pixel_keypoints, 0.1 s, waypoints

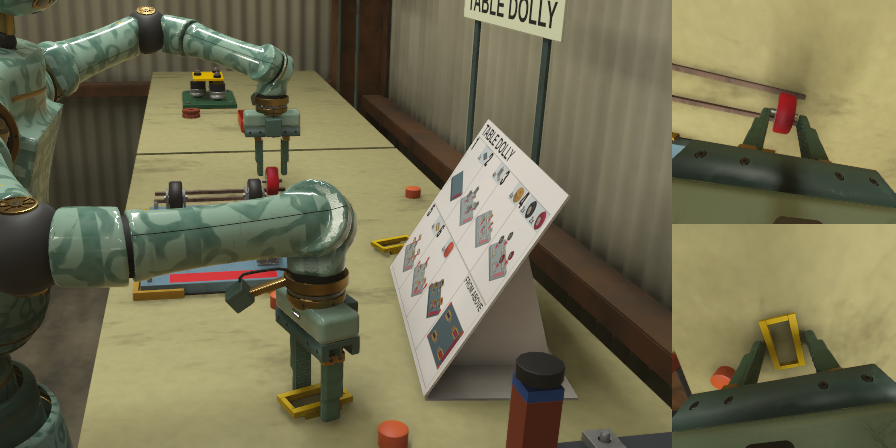R -23 194 907, -1 94 33, -49 -29 82, 58. L -132 -114 1658, -2 95 32, 98 -4 18, 38. Base. Camera 495, 2 -94 -33

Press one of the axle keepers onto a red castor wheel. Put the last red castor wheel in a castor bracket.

R480610501487764520471742483 L435330500440416498431416502 B500499500
